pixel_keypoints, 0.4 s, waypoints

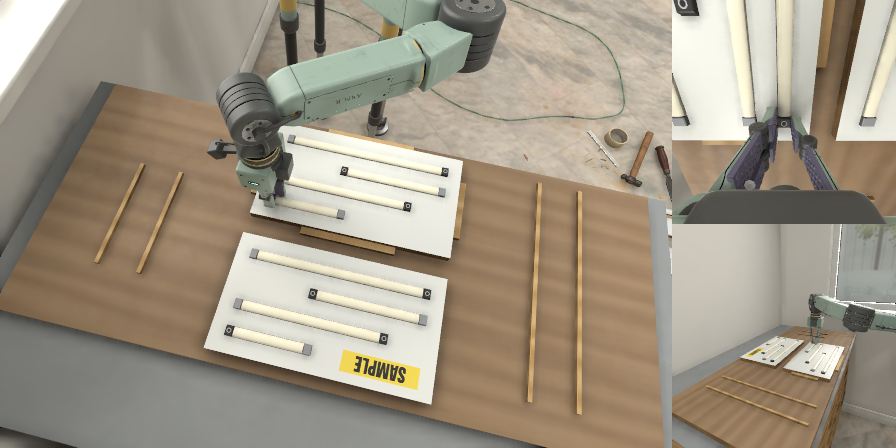R -120 -55 750, -3 38 93, -23 90 -37, 16. Base. Camera 737, 3 -37 -93

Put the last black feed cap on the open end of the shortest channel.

R426406505436449500433463508 B500500500
